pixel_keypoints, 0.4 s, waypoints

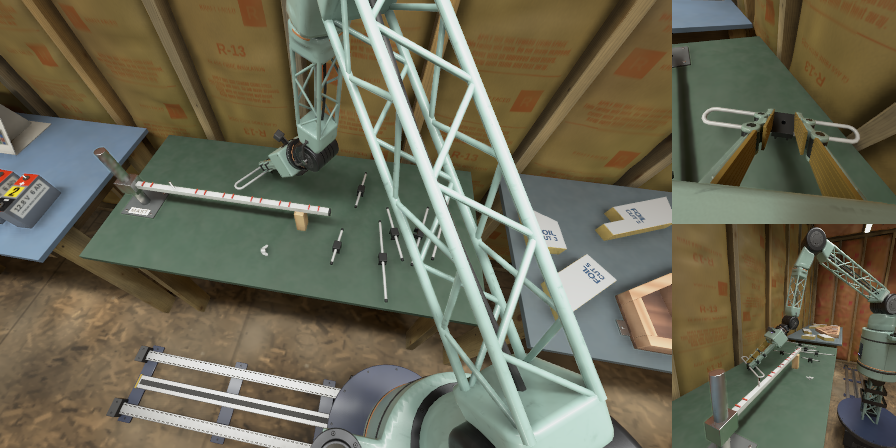R -237 -224 1023, -56 -9 82, 69 -61 40, 39. Base. Camera 799, 0 -55 -84

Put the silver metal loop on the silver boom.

R412369348394385363400379351
